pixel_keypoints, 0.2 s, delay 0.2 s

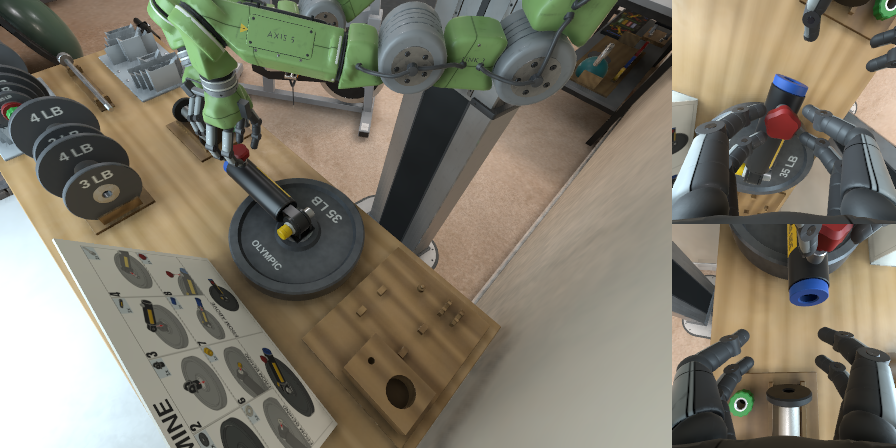R -268 -231 786, 26 82 51, -69 53 -50, 76, tips 18 -46 147, 18 46 147, -18 46 147, -18 -46 147. L -207 -160 688, -5 53 85, 42 -76 50, 39, tips 19 28 146, 18 -28 147, -18 -28 147, -18 27 147. Base. Camera 653, 7 -53 -84

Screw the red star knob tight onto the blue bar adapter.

R367280500407346502372370497t500500500i500500500m500500500r500500500 L391316501402375496405399505t500495500i500506499m500505500r500495500 B500500500
